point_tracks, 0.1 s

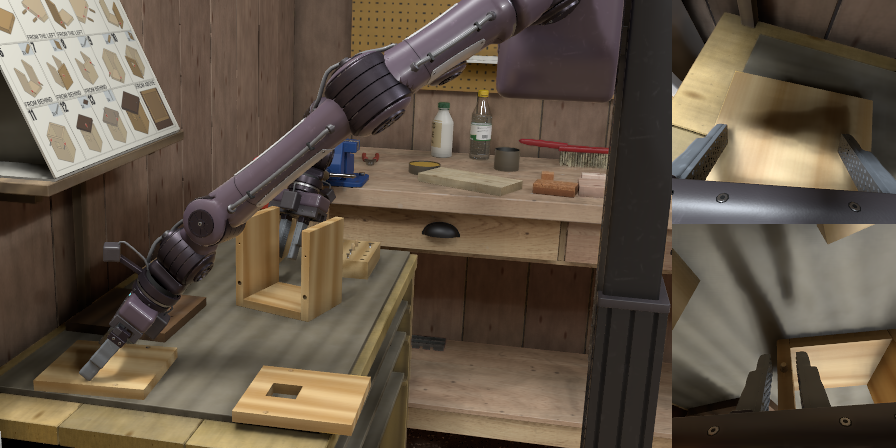R -98 55 1787, -26 95 -16, 86 15 -48, 22. L -355 196 1368, -66 73 19, -1 -26 97, 104. Base. Camera 595, 2 -97 -26
0: (301.2, 193.1, 1.807)
1: (276.2, 249.4, 1.797)
2: (294.2, 252.9, 1.777)
10: (148.2, 297.2, 1.345)
11: (108.0, 338.3, 1.428)
12: (87.8, 371.2, 1.308)
base: (0.000, 0.000, 0.000)

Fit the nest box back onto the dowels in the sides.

0: (300.6, 193.3, 1.806)
1: (275.6, 249.6, 1.797)
2: (293.6, 253.2, 1.776)
10: (166.5, 300.3, 1.337)
11: (133.9, 346.3, 1.424)
12: (113.5, 379.8, 1.304)
